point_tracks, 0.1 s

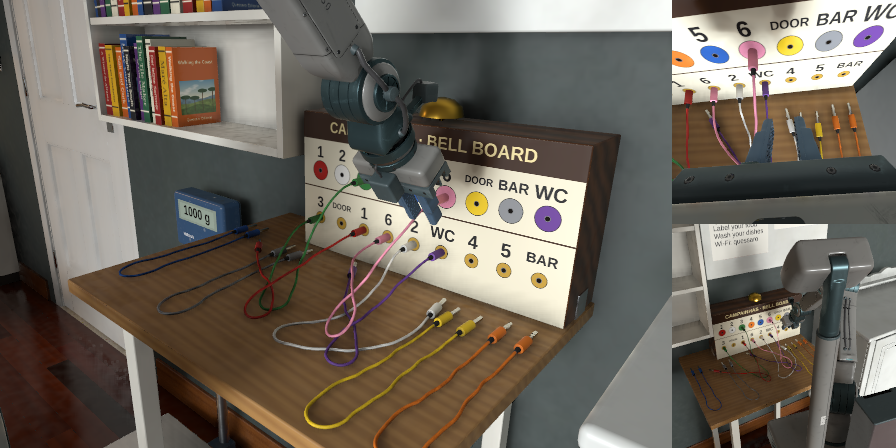R 122 -17 750, 42 59 69, 73 23 -64, 24. Camera 394, 1 -95 -32
0: (392.2, 152.2, 0.667)
1: (409.3, 207.5, 0.764)
2: (435.7, 214.2, 0.735)

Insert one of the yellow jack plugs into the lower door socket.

0: (403.7, 188.7, 0.660)
1: (420.0, 239.0, 0.757)
2: (446.9, 247.3, 0.729)
